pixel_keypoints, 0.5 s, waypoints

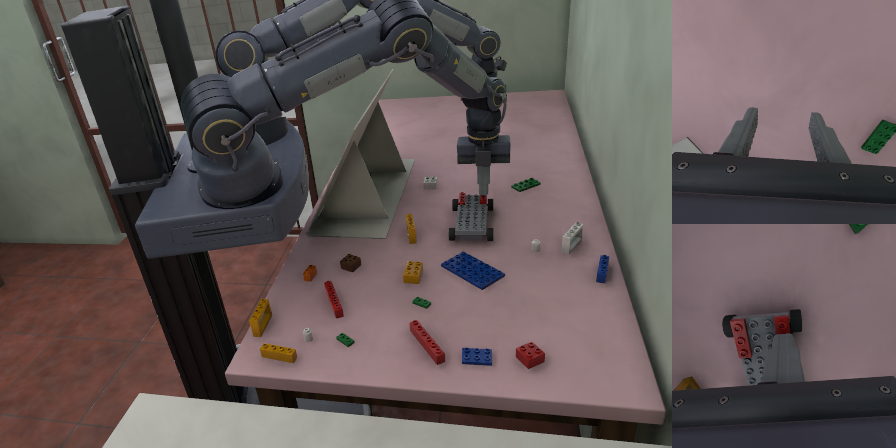R 336 -80 1275, 13 86 50, 96 1 -27, 0. L 393 -257 1492, 14 85 50, 65 31 -69, 54. Base. Camera 1417, -14 -85 -50

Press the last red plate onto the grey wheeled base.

R645377503641450503650450503 B500500500
